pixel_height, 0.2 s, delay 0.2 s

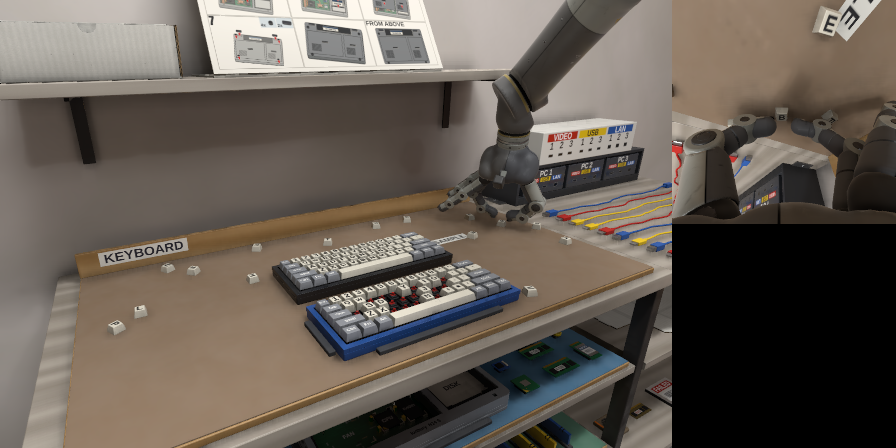R 361 320 897, 8 96 25, -83 -8 55, 17, tips 0 -22 157, 30 124 158, 0 19 160, -30 125 157. Base. Camera 352, -1 35 94, 100 2 0

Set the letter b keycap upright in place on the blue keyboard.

R500220023500500500487t500506501i500501500m500493500r500500500 B500500500
